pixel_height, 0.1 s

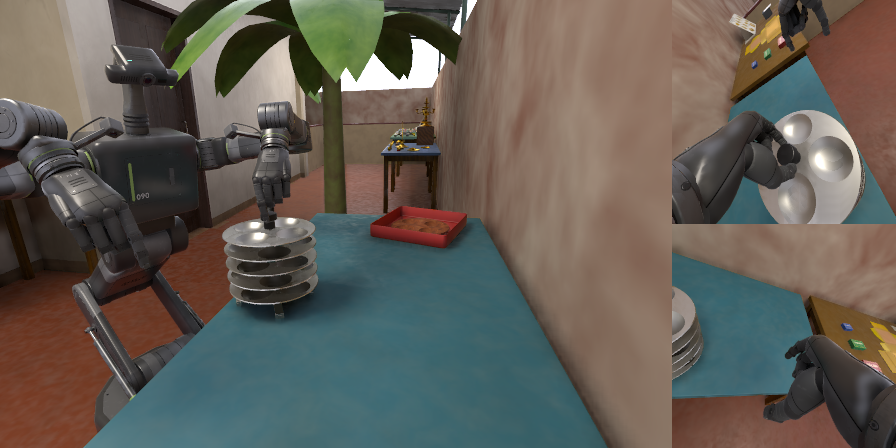R -324 195 508, 13 98 17, 80 0 -61, 56, tips 15 -1 124, 15 95 125, 6 44 74, -10 40 66, -22 39 59. L -152 202 740, 0 100 1, 1 -1 100, 16, tips 14 -25 124, 15 -69 125, 6 -45 63, -10 -43 56, -22 -42 51. Base. Camera 407, -1 30 96, 100 3 0

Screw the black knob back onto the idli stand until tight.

R126252213500500500499t500500500i500499500m500500500r500500500l500500499 L267212206499551500485t502480494i503519494m500500500r500500500l501501501
